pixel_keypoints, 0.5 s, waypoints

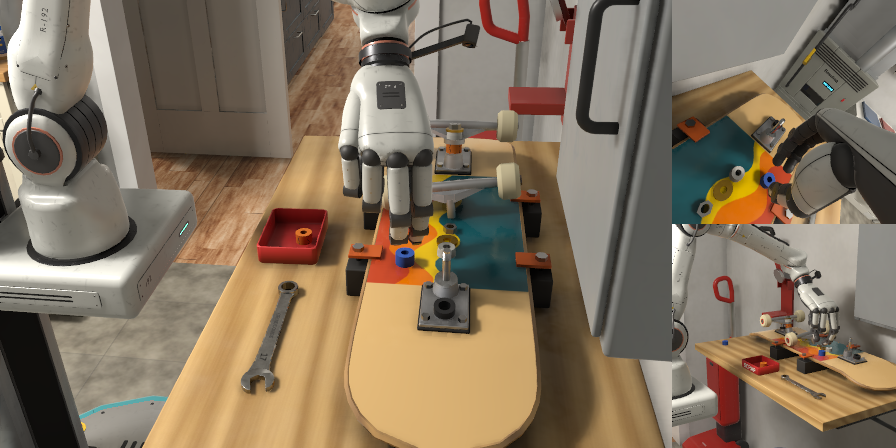R 88 -3 913, 3 86 51, -1 51 -86, 24, tips 21 44 177, 34 89 178, 9 89 178, -14 57 94, -30 56 84. Base. Camera 573, -4 -87 -50

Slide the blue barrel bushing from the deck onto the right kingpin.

R569375506566489508570519502t500495500i500505500m500505500r500500501l500500499
